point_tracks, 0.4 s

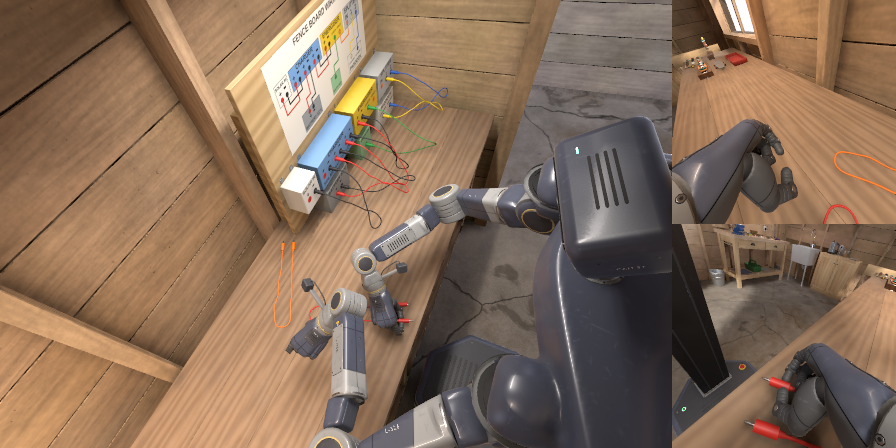R 200 298 1045, 57 50 65, -7 82 -57, 1, tips 18 34 106, 19 57 108, 6 44 64, -10 41 58, -22 41 52. L -94 311 956, -17 29 94, 68 -66 32, 10, tips 18 -29 106, 17 -65 108, 7 -43 74, -10 -40 66, -21 -39 59. Base. Camera 1047, -16 -57 -81
0: (381.9, 307.8, 0.968)
1: (401.0, 318.0, 1.051)
2: (401.2, 324.9, 1.039)
3: (0.018, 0.034, 0.106)
4: (0.019, 0.057, 0.108)
5: (0.006, 0.044, 0.064)
6: (-0.010, 0.041, 0.058)
7: (-0.022, 0.041, 0.052)
10: (304.6, 336.2, 0.843)
11: (304.9, 331.3, 0.961)
12: (297.1, 339.7, 0.951)
13: (0.018, -0.029, 0.106)
14: (0.017, -0.065, 0.108)
15: (0.007, -0.043, 0.074)
16: (-0.010, -0.040, 0.066)
17: (-0.021, -0.039, 0.059)
base: (0.000, 0.000, 0.000)

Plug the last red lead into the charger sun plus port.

0: (381.9, 294.3, 0.942)
1: (402.2, 312.0, 1.014)
2: (400.4, 318.3, 1.003)
3: (0.018, 0.038, 0.104)
4: (0.020, 0.052, 0.105)
5: (0.006, 0.045, 0.063)
6: (-0.010, 0.042, 0.056)
7: (-0.022, 0.042, 0.051)
10: (304.7, 336.1, 0.843)
11: (304.9, 331.2, 0.961)
12: (297.1, 339.6, 0.951)
15: (0.007, -0.044, 0.075)
16: (-0.010, -0.040, 0.065)
